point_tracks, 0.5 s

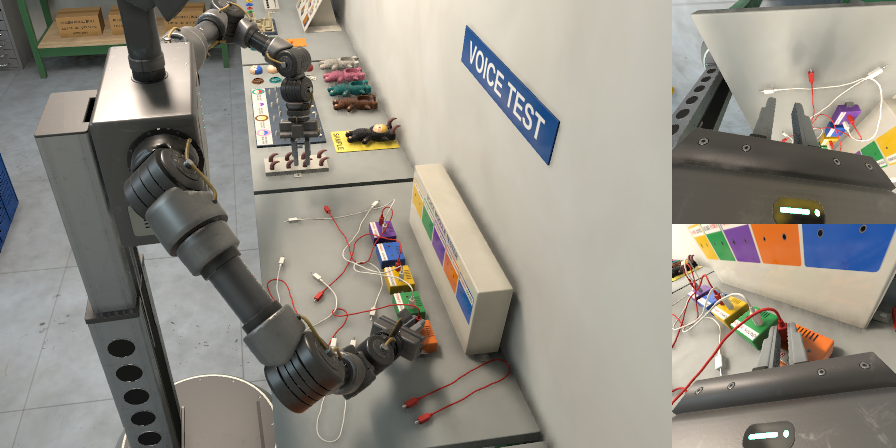R 188 230 1411, 56 -22 80, 81 36 -47, 12. L -100 -185 1791, 5 95 29, 99 -2 -13, 24. Base. Camera 1086, 0 -80 -60
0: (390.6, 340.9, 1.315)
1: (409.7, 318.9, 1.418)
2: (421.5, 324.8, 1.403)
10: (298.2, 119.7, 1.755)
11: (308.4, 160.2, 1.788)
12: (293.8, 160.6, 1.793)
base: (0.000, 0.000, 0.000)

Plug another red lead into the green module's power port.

0: (389.2, 341.4, 1.310)
1: (406.2, 318.2, 1.416)
2: (422.6, 326.3, 1.395)
10: (298.1, 118.8, 1.754)
11: (308.3, 159.3, 1.786)
12: (293.7, 159.8, 1.792)
